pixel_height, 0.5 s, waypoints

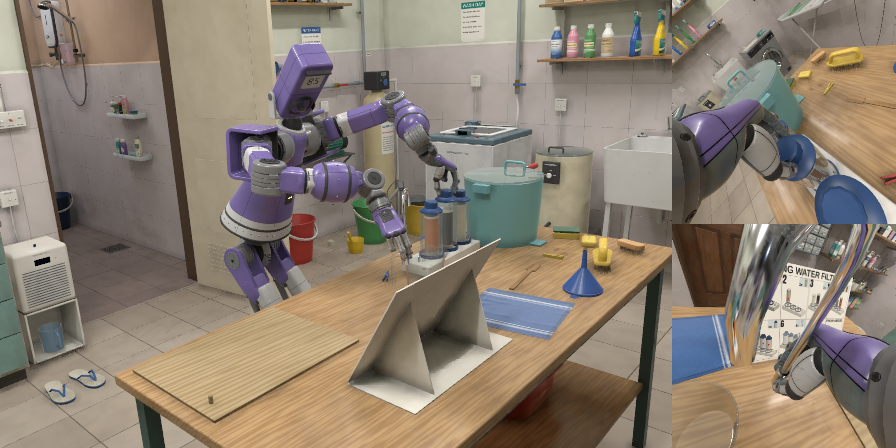R 161 564 1602, 27 96 5, 15 1 -99, 12, tips 15 30 124, 25 57 125, 6 57 125, -10 43 56. L 350 495 2029, 0 100 0, -89 0 -46, 37, tips 15 -20 124, 23 -73 125, 6 -72 125, -10 -43 56. Base. Camera 742, -2 28 96, 100 5 0

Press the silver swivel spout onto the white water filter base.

R404253178501500501488t503517495i498490496m500492496r500500500 L445194233500500500486t502483496i499510498m500507498r500500500 B500500500
